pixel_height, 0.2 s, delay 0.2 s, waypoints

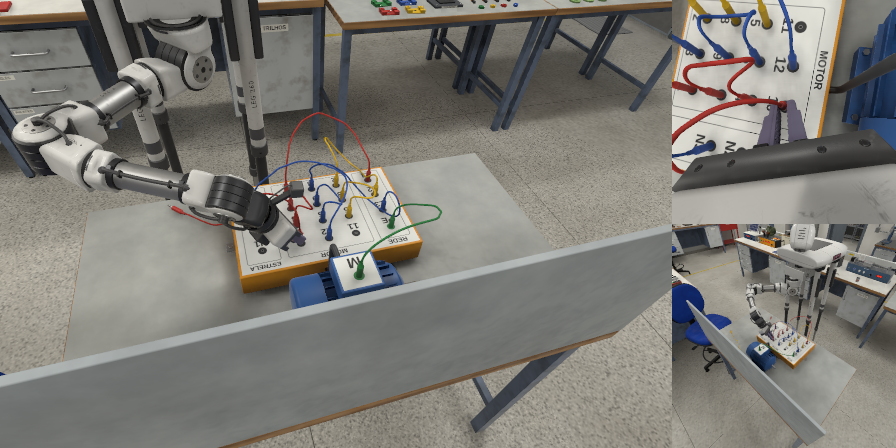R -52 655 552, 45 82 34, 61 -1 -79, 11. Base. Camera 746, 4 74 67, 100 -5 0

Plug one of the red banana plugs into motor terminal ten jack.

R296240077499499501489 B500500500
